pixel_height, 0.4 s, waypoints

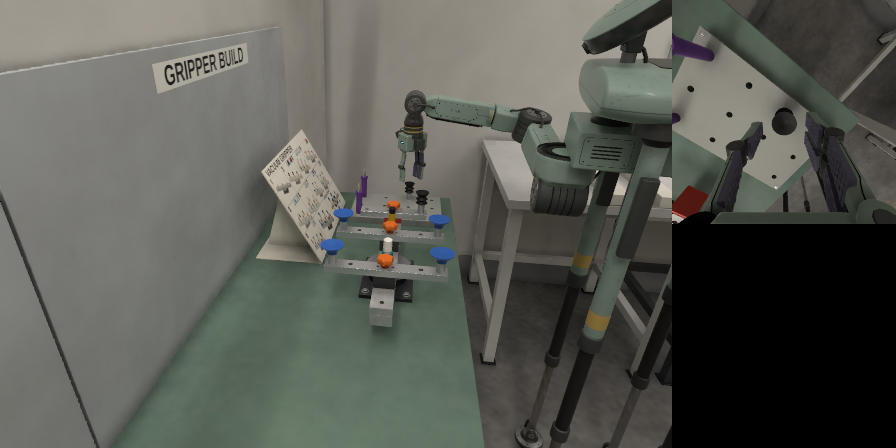R 251 530 1426, 0 100 1, 88 0 47, 54. Base. Camera 644, -1 45 89, 100 1 0

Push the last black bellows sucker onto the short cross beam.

R408185071
